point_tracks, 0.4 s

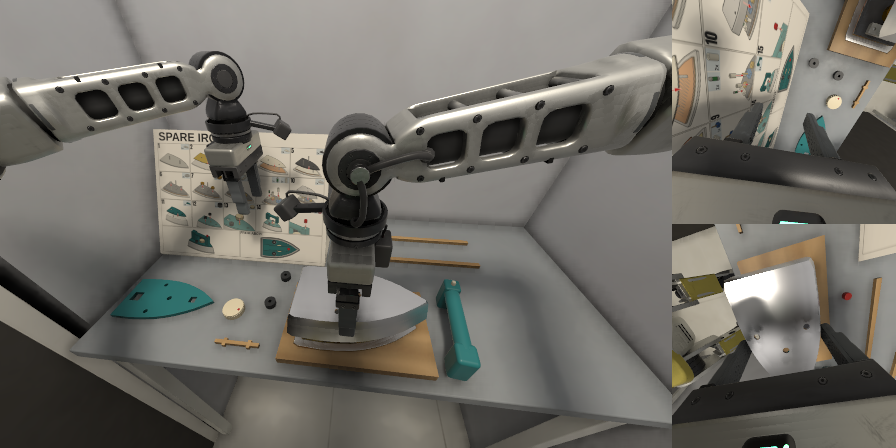R 20 102 332, 0 79 61, 11 -61 79, 97. L -175 -51 457, 0 79 61, -9 61 -79, 58. Base. Camera 413, 0 -79 -61
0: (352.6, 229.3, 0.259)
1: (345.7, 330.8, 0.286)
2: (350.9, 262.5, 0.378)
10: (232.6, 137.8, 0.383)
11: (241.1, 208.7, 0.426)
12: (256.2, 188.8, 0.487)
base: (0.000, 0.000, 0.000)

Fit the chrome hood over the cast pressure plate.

0: (352.0, 235.5, 0.286)
1: (346.2, 321.4, 0.321)
2: (350.3, 267.8, 0.399)
10: (232.5, 137.8, 0.383)
11: (241.0, 208.7, 0.426)
12: (256.1, 188.8, 0.487)
